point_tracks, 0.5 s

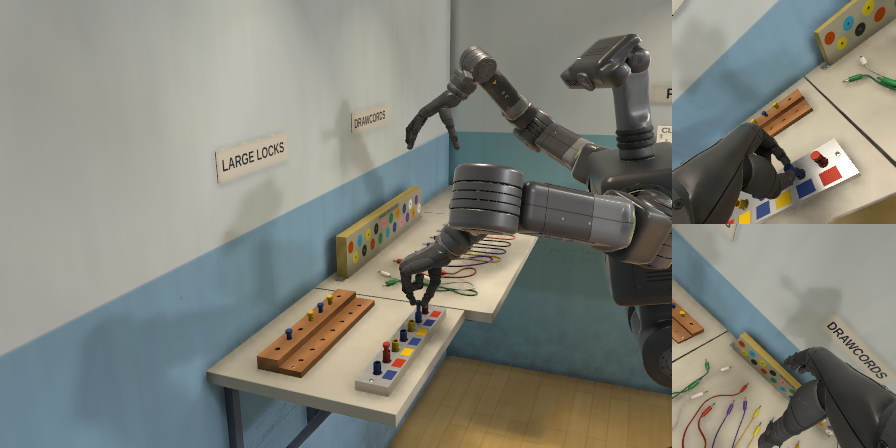R 246 -200 1592, 4 96 28, -96 -4 28, 96, tips 15 -12 123, 21 106 124, 4 106 125, -13 107 122, -28 104 102. L 170 157 1295, -1 95 32, 92 13 -36, 1, tips 15 -36 124, 16 -58 125, 7 -45 63, -10 -43 56, -22 -42 50. Base. Camera 583, -4 -96 -28
0: (432.6, 95.7, 1.559)
1: (455.5, 144.1, 1.576)
2: (409.5, 143.7, 1.609)
3: (0.015, -0.012, 0.123)
4: (0.021, 0.106, 0.124)
5: (0.004, 0.106, 0.125)
6: (-0.013, 0.107, 0.122)
7: (-0.028, 0.104, 0.102)
10: (420.7, 244.7, 1.257)
11: (422.6, 300.2, 1.292)
12: (412.8, 298.5, 1.299)
13: (0.015, -0.036, 0.124)
14: (0.016, -0.058, 0.125)
15: (0.007, -0.045, 0.063)
16: (-0.010, -0.043, 0.056)
17: (-0.022, -0.042, 0.050)
base: (0.000, 0.000, 0.000)

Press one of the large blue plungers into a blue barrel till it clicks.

0: (432.6, 95.7, 1.559)
1: (455.5, 144.1, 1.576)
2: (409.5, 143.7, 1.608)
10: (420.9, 250.4, 1.261)
11: (422.5, 305.6, 1.295)
12: (413.1, 303.8, 1.302)
13: (0.017, -0.048, 0.120)
14: (0.018, -0.048, 0.121)
17: (-0.021, -0.042, 0.050)
